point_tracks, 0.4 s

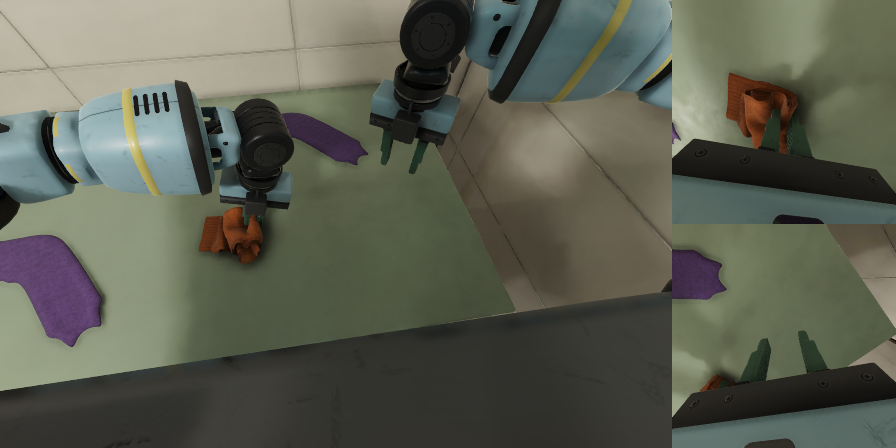R 110 -108 473, 1 52 85, 91 36 -23, 40. L -161 -11 538, -30 52 80, 95 9 30, 11. Base. Head -8 58. Camera 1281, 0 -53 -85
0: (415.9, 95.7, 0.370)
1: (382.4, 154.6, 0.479)
2: (415.8, 165.2, 0.466)
10: (257.2, 177.2, 0.442)
11: (260.7, 218.1, 0.543)
12: (244.2, 216.6, 0.533)
base: (0.000, 0.000, 0.000)
head: (-0.140, 1.014)

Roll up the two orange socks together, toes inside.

0: (415.8, 95.7, 0.370)
1: (382.3, 154.6, 0.479)
2: (415.7, 165.3, 0.466)
10: (224.3, 170.2, 0.422)
11: (249.6, 213.5, 0.525)
12: (235.7, 214.5, 0.522)
head: (-0.139, 1.012)
